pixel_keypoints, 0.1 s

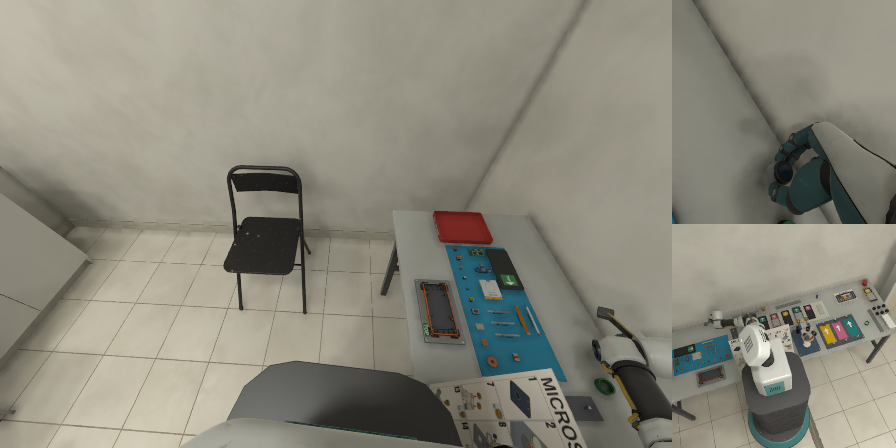R 736 347 665, 0 65 76, 90 -33 28, 26, tips 15 26 125, 24 67 126, 6 67 126, -10 41 59, -21 41 53. Base. Camera 783, 0 -65 -76

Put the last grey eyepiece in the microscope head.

R823662454774686464781678458t501508498i499495499m500496499r500500500l500500500 B500500500
